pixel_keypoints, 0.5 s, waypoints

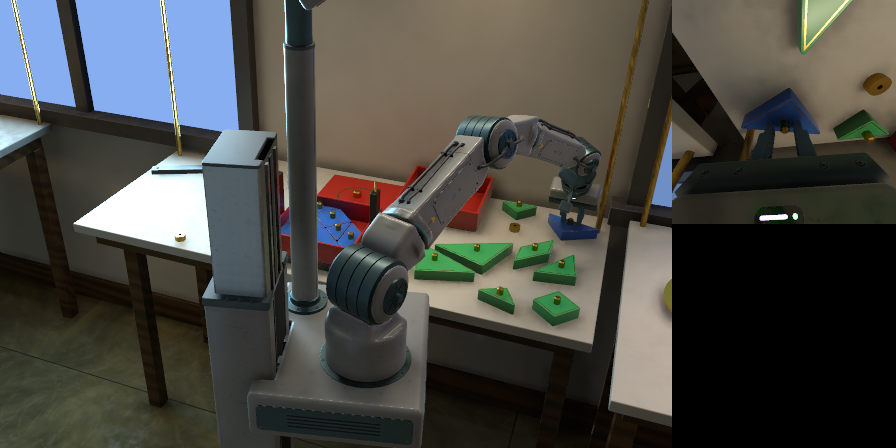R 582 -13 1809, 16 62 77, -91 -21 36, 26. Base. Camera 939, 0 -87 -50

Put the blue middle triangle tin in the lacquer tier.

R736428493736479496728476491 B500500500
